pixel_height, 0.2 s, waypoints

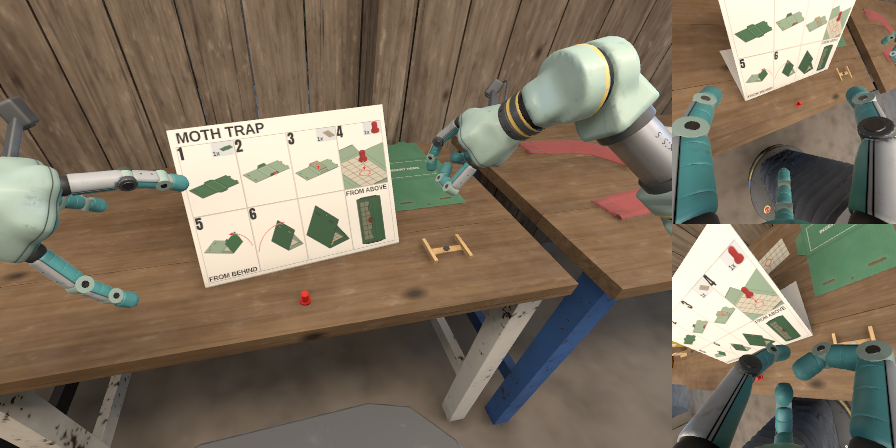R 172 289 502, -45 74 50, 63 66 -41, 9, tips 0 0 146, 16 9 109, -17 10 108. L -242 251 291, 40 71 58, 76 -61 23, 142, tips 0 82 147, 71 -41 147, -71 -41 147. Base. Camera 512, 0 64 77, 100 0 0

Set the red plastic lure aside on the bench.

R427178164481523506501t500500500i500500500m500500500 L127238241479467477500
